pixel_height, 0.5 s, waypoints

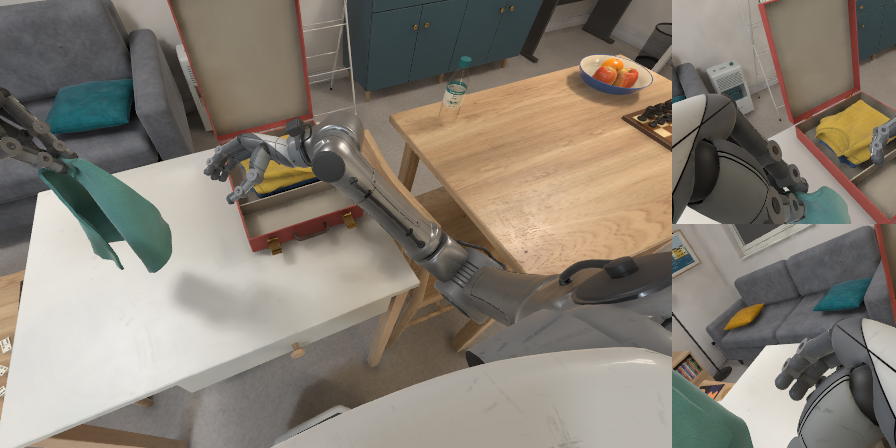R -207 438 418, -71 48 -52, -59 0 81, 60, tips 12 13 134, 25 89 135, 7 88 135, -11 89 131. L -381 307 339, 42 91 7, 16 0 -99, 0, tips 17 -40 135, 27 -55 136, 6 -57 135, -11 -51 131. Base. Head -24 53. Camera 679, 0 80 60, 100 0 0

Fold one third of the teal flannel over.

Rt500500500i500501500m500500500 L057158372t503475490i495514495m500506498r500499500 B500500500
